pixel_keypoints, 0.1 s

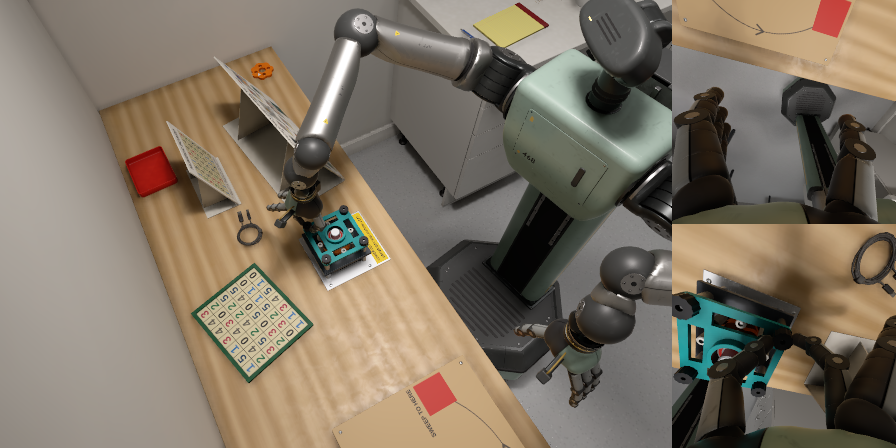R -76 0 1288, 0 49 87, -81 -51 28, 19, tips 0 -21 145, 23 104 128, 0 16 148, -23 104 128. L 403 257 930, 4 51 86, -61 -67 43, 126, tips 0 76 145, 23 -74 147, 0 -74 147, -23 -74 147. Base. Camera 1222, -4 -51 -86

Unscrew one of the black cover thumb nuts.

R467461501475501502465496498t500499499i500500500m500493496r500500500 L737673500 B500500500
